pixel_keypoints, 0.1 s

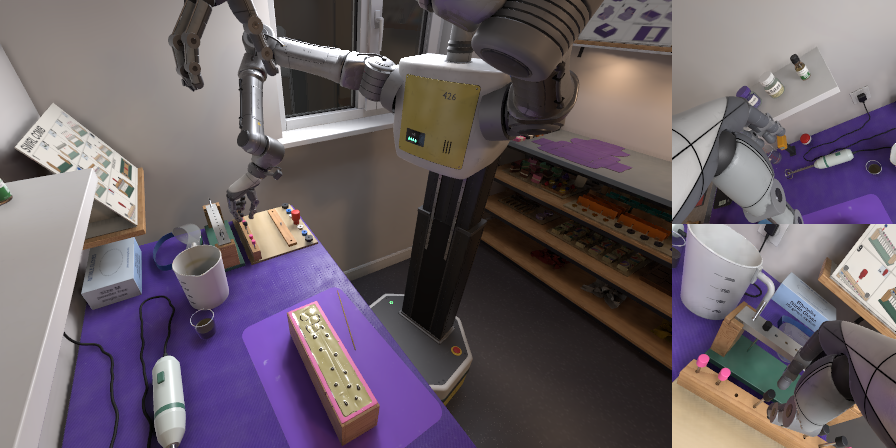R -299 -24 1035, -2 82 57, -89 25 -38, 9, tips 16 33 134, 16 68 136, 7 47 80, -11 44 71. L -149 -219 450, 1 82 58, 74 -39 54, 104, tips 9 10 133, 25 -112 135, 6 -113 135, -11 -113 131. Base. Camera 687, -1 -82 -58

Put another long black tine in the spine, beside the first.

R403445502414491503403495500t500500500i500500500m500500500r500500499 L376124499 B500500500
